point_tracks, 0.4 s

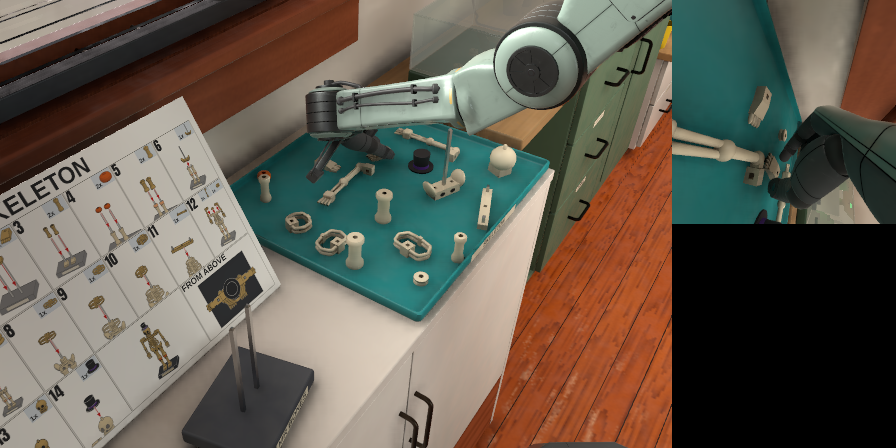R 79 -144 1240, 67 32 67, -44 -56 70, 16, tips 19 31 149, 20 81 150, 8 53 90, -13 49 80. Camera 694, 0 -78 -63
0: (334.2, 116.8, 1.159)
1: (382.9, 149.3, 1.227)
2: (373.3, 139.8, 1.253)
3: (0.019, 0.031, 0.149)
4: (0.020, 0.081, 0.150)
5: (0.008, 0.053, 0.090)
6: (-0.013, 0.049, 0.080)

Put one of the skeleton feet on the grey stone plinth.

0: (334.5, 119.5, 1.161)
1: (382.8, 152.0, 1.230)
2: (373.1, 142.4, 1.255)
3: (0.020, 0.031, 0.149)
5: (0.008, 0.053, 0.089)
6: (-0.013, 0.049, 0.079)
